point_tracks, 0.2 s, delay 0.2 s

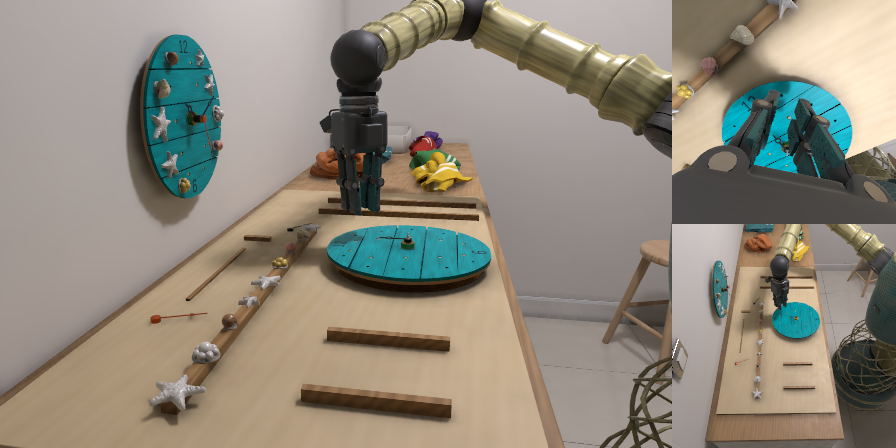R 42 -41 906, 3 97 25, 89 -14 44, 23. Base. Camera 317, -1 -96 -28
0: (358.3, 127.6, 0.875)
1: (348.3, 200.6, 0.896)
2: (370.3, 197.6, 0.915)
base: (0.000, 0.000, 0.000)

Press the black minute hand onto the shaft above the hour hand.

0: (329.6, 127.5, 0.914)
1: (317.9, 195.8, 0.947)
2: (341.9, 196.6, 0.940)
